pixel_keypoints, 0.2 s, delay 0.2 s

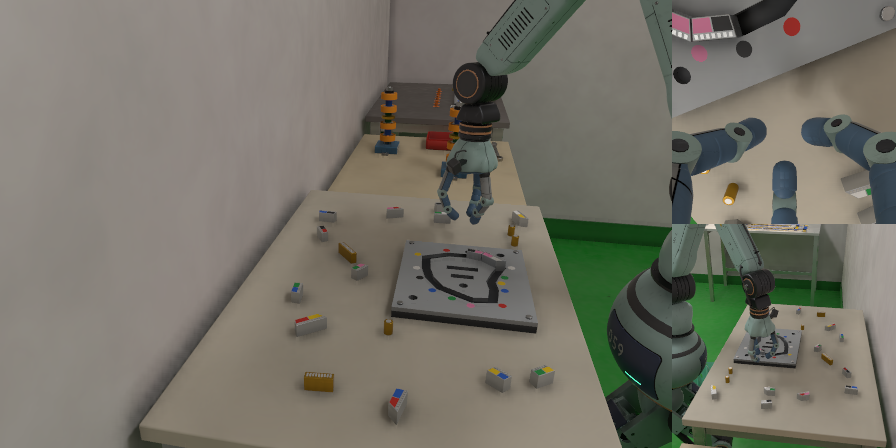R 258 -21 1079, -1 93 36, -44 -33 84, 29, tips 0 -22 147, 20 11 146, -19 12 146. Base. Camera 484, 0 -92 -40

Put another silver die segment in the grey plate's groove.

R623385538632473551605468528i500500500m500500500 B500500500
